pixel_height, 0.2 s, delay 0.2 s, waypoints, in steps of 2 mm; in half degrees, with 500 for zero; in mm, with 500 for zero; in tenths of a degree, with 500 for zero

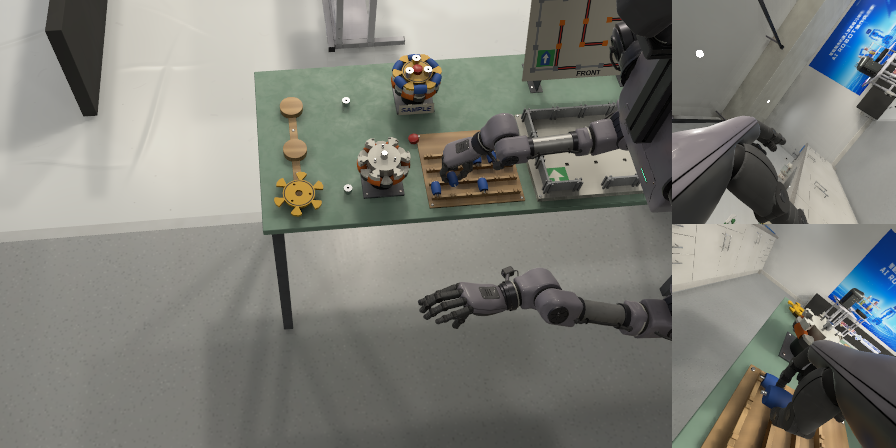R 352 1683 1160, 2 100 0, -100 2 0, 10, tips 14 29 124, 22 65 125, 5 44 66, -12 41 58, -27 38 54. L 248 1461 641, -70 65 -31, 70 71 -7, 96, tips 15 12 123, 26 -105 124, 5 -106 125, -16 -106 122, -40 -102 103. Base. Camera 2556, 1 86 51, 100 -1 0

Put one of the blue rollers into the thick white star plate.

R445169455503467492490t503512497i499488497m500501497r500500498l500502497 L440314548500500499500 B500500500
